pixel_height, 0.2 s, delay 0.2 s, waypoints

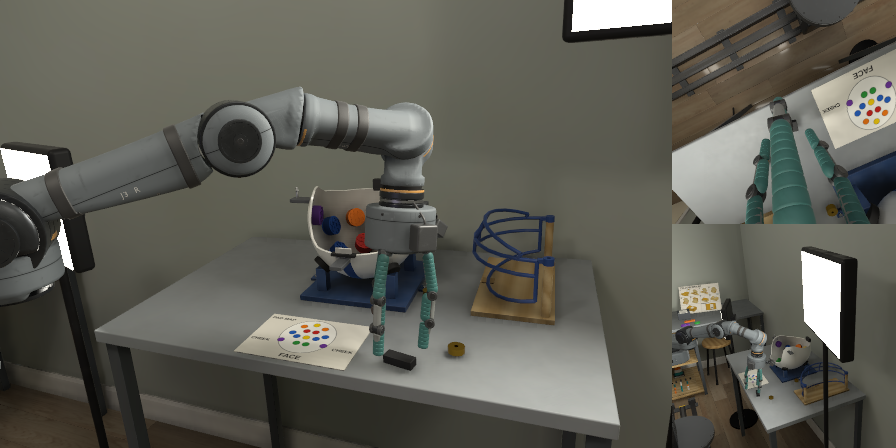R 60 384 673, -10 98 -14, -99 -9 10, 72. Base. Camera 437, -2 29 96, 100 7 0

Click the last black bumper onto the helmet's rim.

R392358020501500500500 B500499500
